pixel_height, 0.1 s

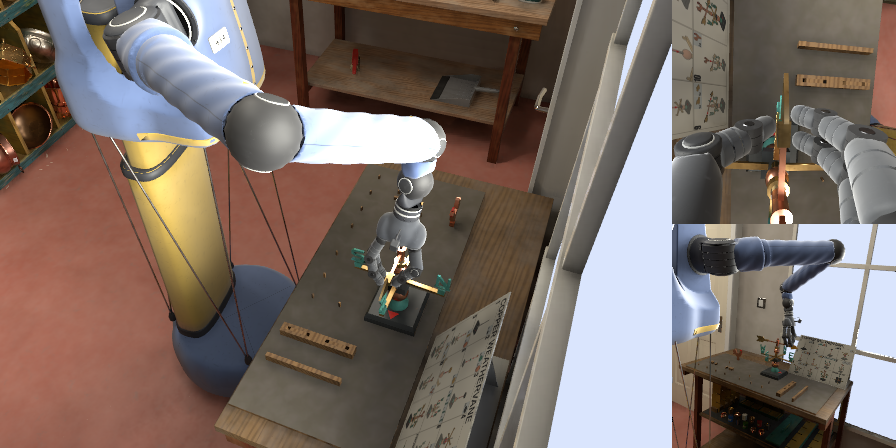R 93 1157 951, -19 96 -19, -91 -10 40, 16, tips 0 -20 176, 15 16 178, -15 20 178. Base. Camera 1413, -2 72 70, 100 3 0

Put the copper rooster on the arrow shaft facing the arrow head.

R388276255500500500512t500495500i500508500m500504500 B500500500
